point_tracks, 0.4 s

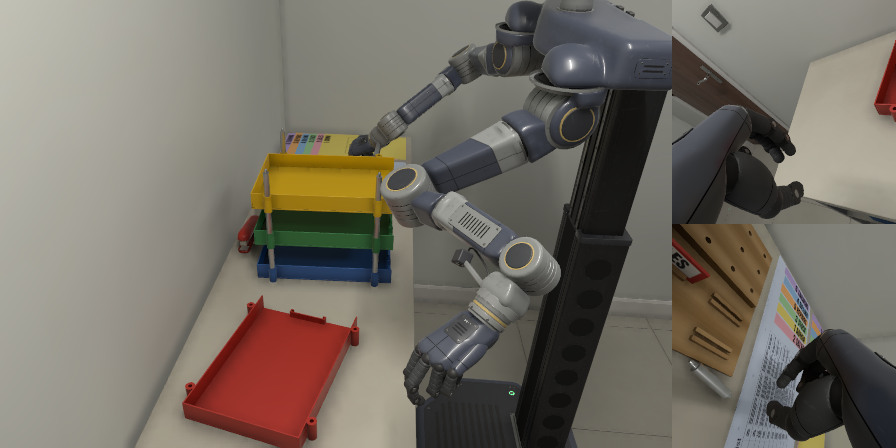R 91 -185 1803, 19 51 84, -92 -20 33, 7, tips 15 30 124, 16 61 124, 7 44 73, -10 40 65, -21 39 59. L 140 249 842, -15 89 43, 86 -10 50, 28, tips 15 -25 125, 24 -68 126, 7 -69 125, -10 -41 66, -22 -39 60. Base. Camera 868, 0 -86 -52
0: (357.4, 142.1, 1.703)
1: (367.2, 166.3, 1.799)
2: (359.3, 164.9, 1.808)
3: (0.015, 0.030, 0.124)
4: (0.016, 0.061, 0.124)
5: (0.007, 0.044, 0.073)
6: (-0.010, 0.040, 0.065)
7: (-0.021, 0.039, 0.059)
10: (447.0, 324.2, 0.790)
11: (440.3, 385.0, 0.854)
12: (415.5, 392.9, 0.830)
13: (0.015, -0.025, 0.125)
14: (0.024, -0.068, 0.126)
15: (0.007, -0.069, 0.125)
16: (-0.010, -0.041, 0.066)
17: (-0.022, -0.039, 0.060)
base: (0.000, 0.000, 0.000)

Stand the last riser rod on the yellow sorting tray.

0: (355.3, 156.7, 1.705)
1: (365.9, 180.1, 1.800)
2: (356.8, 178.5, 1.811)
3: (0.016, 0.029, 0.125)
4: (0.015, 0.065, 0.125)
5: (0.006, 0.044, 0.075)
6: (-0.010, 0.040, 0.066)
10: (446.8, 324.2, 0.790)
11: (439.9, 385.1, 0.853)
12: (415.4, 392.9, 0.830)
13: (0.015, -0.026, 0.124)
17: (-0.021, -0.039, 0.060)
